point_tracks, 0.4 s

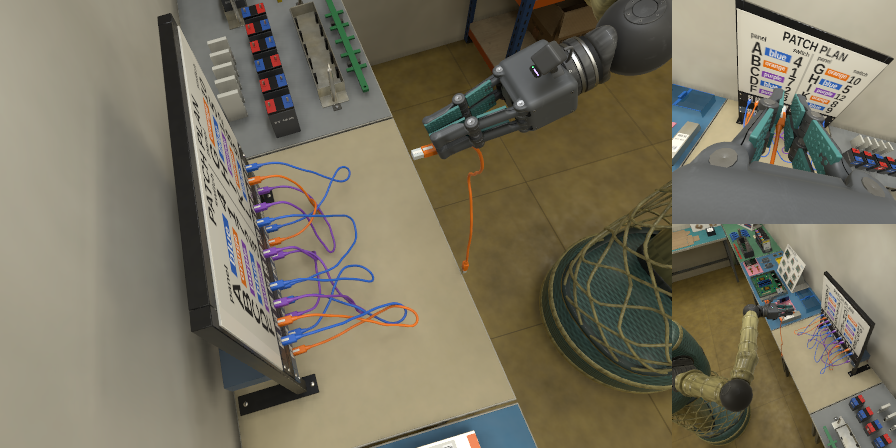R 137 -114 555, -86 42 29, -25 -85 47, 12. Base. Camera 1757, -12 -46 -88
0: (538.2, 84.2, 0.520)
1: (448.3, 142.6, 0.547)
2: (438.8, 123.3, 0.562)
base: (0.000, 0.000, 0.000)

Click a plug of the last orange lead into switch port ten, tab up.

0: (512.2, 87.4, 0.502)
1: (417.1, 140.3, 0.535)
2: (412.3, 127.9, 0.544)
